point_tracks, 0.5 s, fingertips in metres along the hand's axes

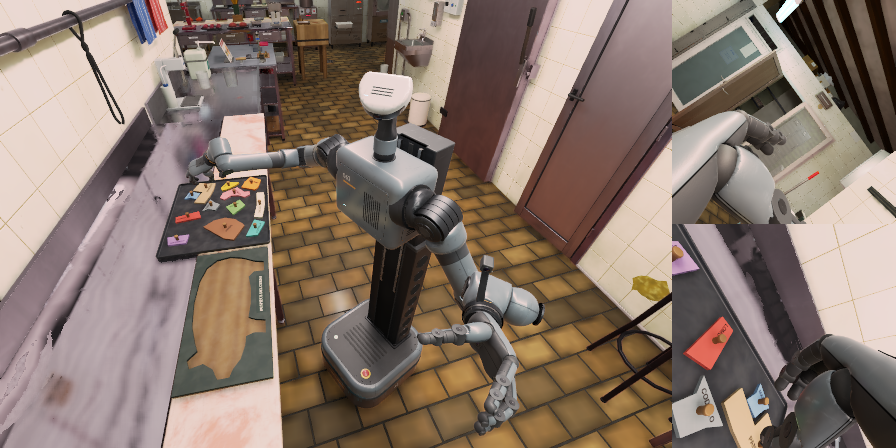R -561 -185 1317, -16 36 92, -97 11 -21, 39, tips 17 18 124, 26 73 125, 6 73 125, -13 40 67. L 165 203 430, -88 17 -44, -46 -49 74, 96, tips 17 13 122, 29 -106 123, 6 -107 125, -18 -107 121. Base. Camera 874, -1 -75 -66
0: (195.0, 164.3, 1.207)
1: (209.6, 178.8, 1.323)
2: (194.8, 179.9, 1.311)
3 thumb: (0.017, 0.018, 0.124)
4 index: (0.026, 0.073, 0.125)
5 middle: (0.006, 0.073, 0.125)
6 ring: (-0.013, 0.040, 0.067)
10: (509.7, 341.1, 0.482)
11: (425.9, 337.9, 0.473)
12: (489.0, 409.2, 0.387)
13 thumb: (0.017, 0.013, 0.122)
14 index: (0.029, -0.106, 0.123)
15 middle: (0.006, -0.107, 0.125)
16 ring: (-0.018, -0.107, 0.121)
base: (0.000, 0.000, 0.000)

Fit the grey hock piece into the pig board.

0: (197.0, 172.7, 1.229)
1: (209.6, 186.4, 1.344)
2: (198.8, 187.1, 1.335)
3 thumb: (0.017, 0.027, 0.123)
4 index: (0.026, 0.067, 0.124)
5 middle: (0.006, 0.068, 0.124)
10: (509.7, 341.2, 0.482)
11: (425.9, 338.0, 0.473)
12: (489.0, 409.4, 0.387)
